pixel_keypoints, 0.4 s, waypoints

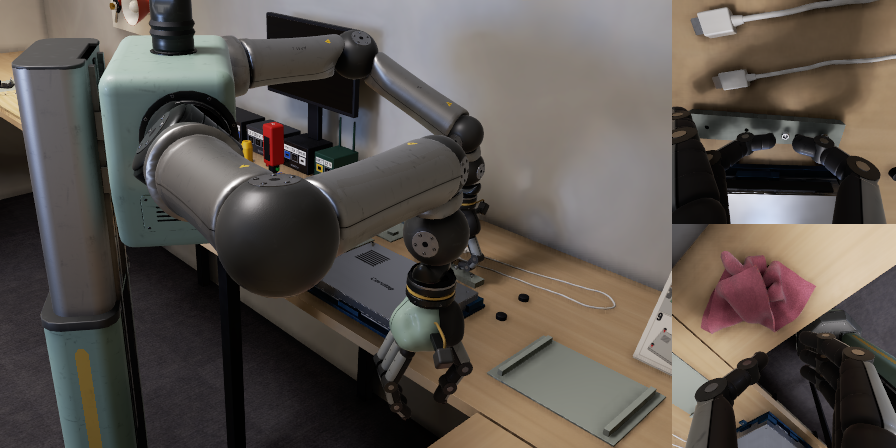R 111 222 909, -3 91 42, -99 5 -16, 36, tips 0 -28 145, 23 26 146, 0 26 147, -23 26 147. L 266 93 1548, -2 91 42, 64 34 -69, 16, tips 0 18 129, 23 -101 131, 0 -16 131, -23 -102 129. Base. Camera 1532, 2 -91 -42

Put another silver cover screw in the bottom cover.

R591635500601749500565754500t500500500i500500500m500500500r500500500 L623489501622565503614558499t500495500i500498498m500505500r500500500 B500500500
